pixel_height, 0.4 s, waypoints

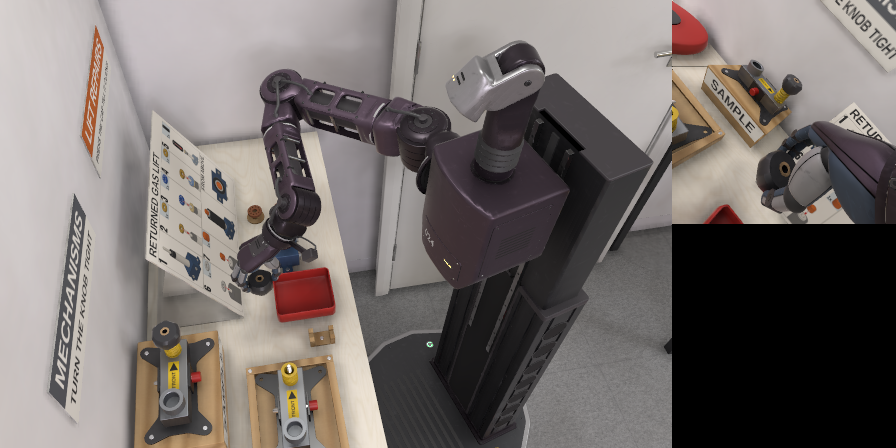R -156 1010 659, 0 100 1, -94 1 -34, 44, tips 12 10 104, 20 66 105, 5 67 105, -8 35 48, -18 35 43. Base. Camera 1190, 0 78 62, 100 1 0

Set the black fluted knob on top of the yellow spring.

R279333168500487499486t502525495i499487498m500487497r500500500l500499501
